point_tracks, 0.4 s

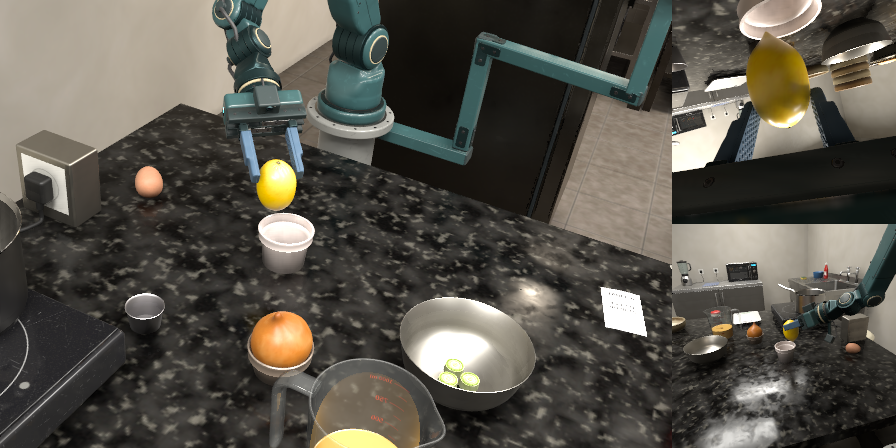R -82 -74 1040, 22 87 -44, 96 -11 28, 50. Camera 672, 12 -82 -56
0: (259.8, 99.8, 1.093)
1: (250.4, 171.5, 1.030)
2: (300.2, 167.1, 1.050)

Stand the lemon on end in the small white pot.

0: (266.4, 113.1, 1.099)
1: (266.3, 174.5, 1.020)
2: (309.0, 170.9, 1.041)
